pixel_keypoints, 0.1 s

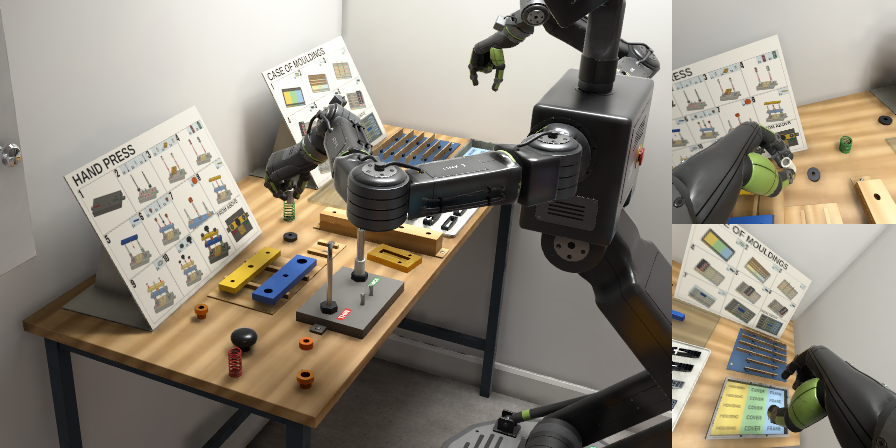R 361 -341 2107, -3 91 42, -69 -32 65, 27, tips 15 18 125, 15 76 126, 7 44 74, -10 40 66, -21 39 60. L -90 -63 1738, 3 70 71, 98 11 -14, 9, tips 15 -36 124, 23 -61 125, 6 -58 125, -10 -43 56, -22 -42 51. Base. Camera 828, 2 -90 -43

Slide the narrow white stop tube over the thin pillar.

R652215500656292499639284501t501500500i500500500m499500499r500500499l501500499 L454384462463457464453455463t500493498i499504499m500504498r500500500l500500500 B500500500
